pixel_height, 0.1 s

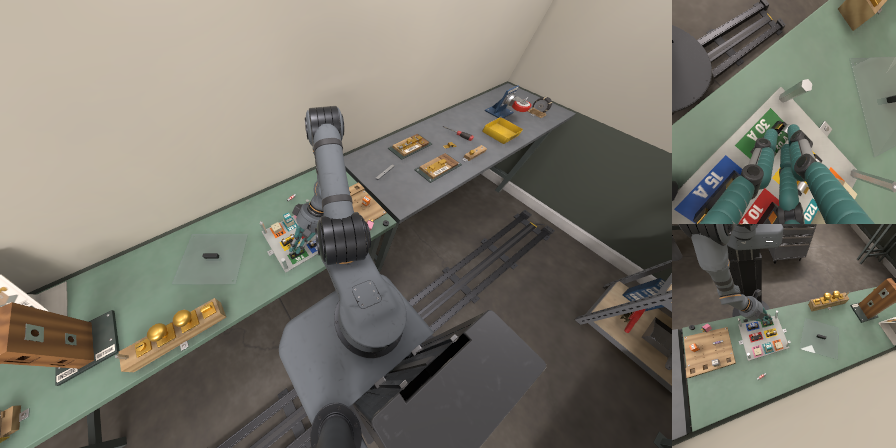R -165 832 454, -46 84 -30, -70 -55 -47, 17. Base. Camera 885, 0 82 57, 100 0 0

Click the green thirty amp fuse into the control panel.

R294247049500500500483 B500500500
